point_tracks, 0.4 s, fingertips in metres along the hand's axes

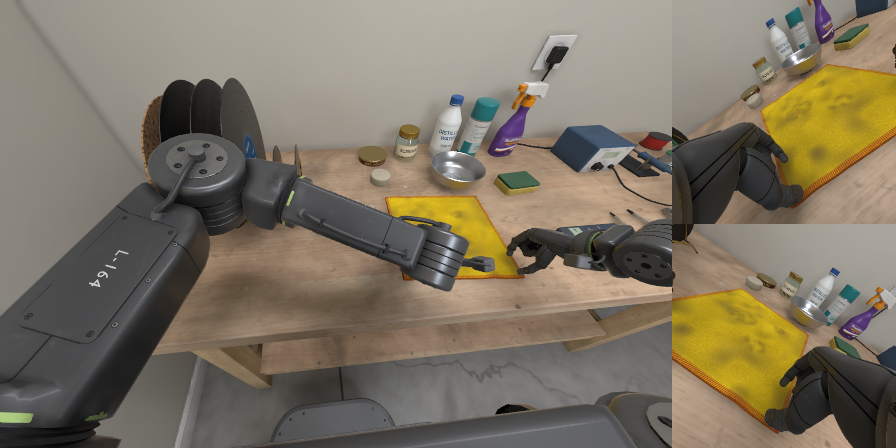R 379 77 499, -17 66 74, -2 -75 66, 19, tips 12 17 105, 13 61 105, 5 36 63, -8 34 56, -18 33 50. L 165 81 498, 17 65 74, 2 75 -66, 19, tips 12 -17 105, 13 -61 105, 5 -36 62, -8 -34 56, -18 -33 50. Camera 463, 0 -66 -75
0: (566.4, 222.3, 0.411)
1: (520.7, 268.1, 0.487)
2: (511.0, 252.2, 0.512)
3 thumb: (0.012, 0.017, 0.105)
4 index: (0.013, 0.061, 0.105)
5 middle: (0.005, 0.036, 0.063)
6 ring: (-0.008, 0.034, 0.056)
7 little: (-0.018, 0.033, 0.050)
10: (419.2, 224.9, 0.409)
11: (416.3, 269.9, 0.485)
12: (411.9, 253.8, 0.511)
13 thumb: (0.012, -0.017, 0.105)
14 index: (0.013, -0.061, 0.105)
15 middle: (0.005, -0.036, 0.062)
16 ring: (-0.008, -0.034, 0.056)
17 little: (-0.018, -0.033, 0.050)

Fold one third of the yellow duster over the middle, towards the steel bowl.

0: (556.8, 232.2, 0.428)
1: (513.8, 274.8, 0.504)
2: (504.7, 258.8, 0.530)
5 middle: (0.006, 0.036, 0.063)
6 ring: (-0.009, 0.034, 0.056)
7 little: (-0.017, 0.033, 0.051)
10: (415.5, 233.6, 0.427)
11: (413.7, 275.8, 0.503)
12: (409.5, 259.8, 0.529)
15 middle: (0.006, -0.036, 0.063)
17 little: (-0.018, -0.032, 0.050)
